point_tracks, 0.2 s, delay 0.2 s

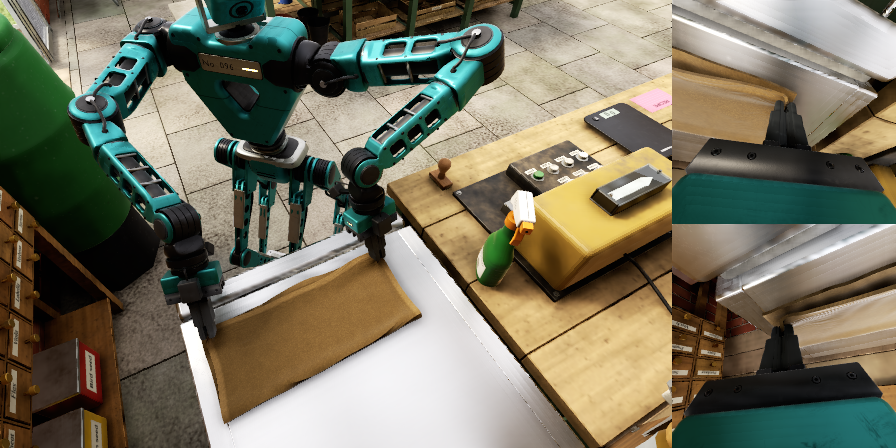R -240 198 703, 16 95 25, 97 -20 12, 4. L 87 60 804, 20 77 60, 81 -48 35, 4. Camera 697, -3 -62 -79
0: (189.8, 269.6, 0.673)
1: (199.9, 330.4, 0.702)
2: (213.1, 327.4, 0.704)
10: (367.7, 206.2, 0.732)
11: (380.2, 248.3, 0.808)
12: (371.5, 254.0, 0.800)

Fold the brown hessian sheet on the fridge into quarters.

0: (189.9, 272.1, 0.680)
1: (191.5, 334.1, 0.707)
2: (221.2, 327.3, 0.714)
10: (366.7, 207.7, 0.740)
11: (384.8, 245.5, 0.822)
12: (365.1, 258.3, 0.804)
